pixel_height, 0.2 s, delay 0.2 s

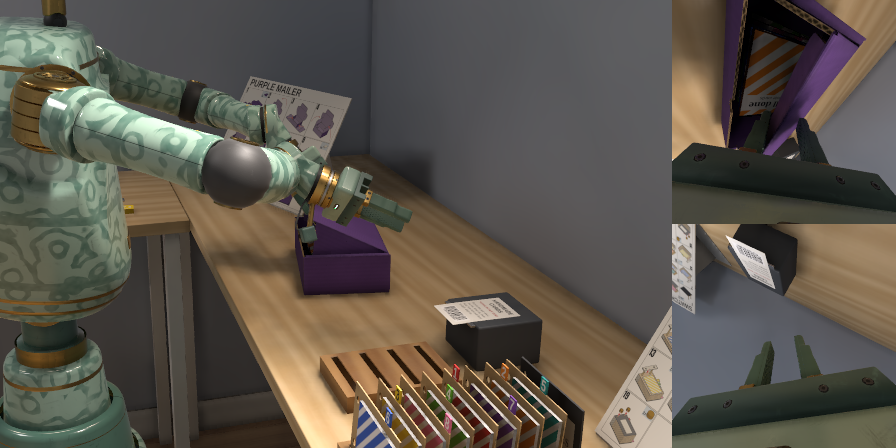R 109 457 1418, 92 39 -3, -26 65 72, 30. L -17 528 1680, 58 78 -24, 81 -52 26, 37. Base. Camera 647, 0 31 95, 100 -1 0

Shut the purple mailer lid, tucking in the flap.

R424225204452475509500 L321218107499502510525 B500500500
